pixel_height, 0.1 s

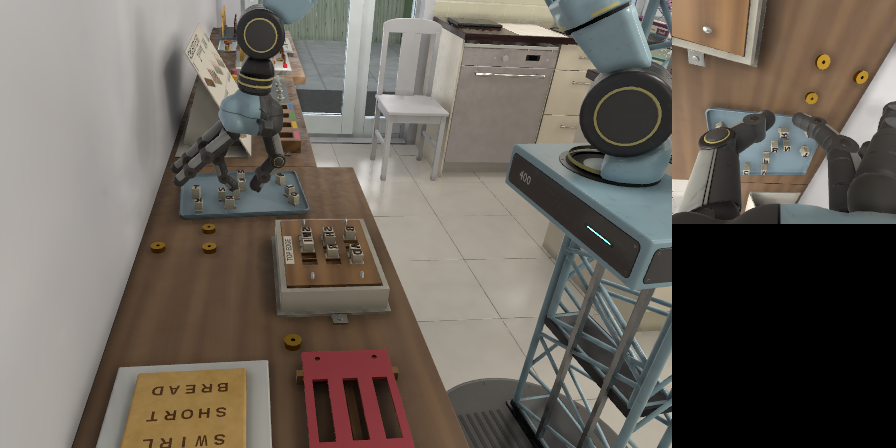R -148 440 947, -11 99 -3, -93 -12 -34, 22, tips 0 -24 176, 30 125 157, 0 22 178, -30 123 159. Base. Camera 545, 3 48 87, 100 -7 0

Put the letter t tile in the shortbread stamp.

R229172104500461500501t500501500i500500500m500500500r500503497 B500500500
